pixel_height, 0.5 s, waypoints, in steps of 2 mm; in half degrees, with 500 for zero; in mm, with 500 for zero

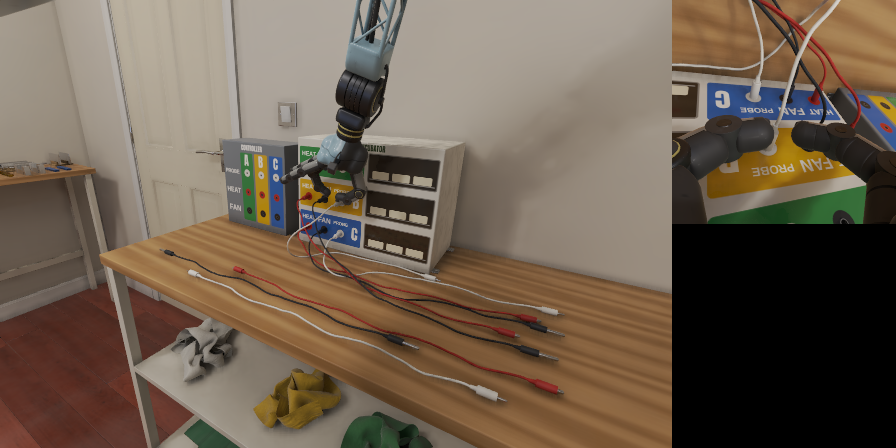R -5 221 837, -20 91 36, -92 -30 26, 13, tips 0 -20 157, 30 127 155, 0 16 159, -30 126 156. Camera 1222, 1 33 94, 100 -3 0

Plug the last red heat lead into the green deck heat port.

R300210490489428484503t500498500i500498501m500501500r500499501
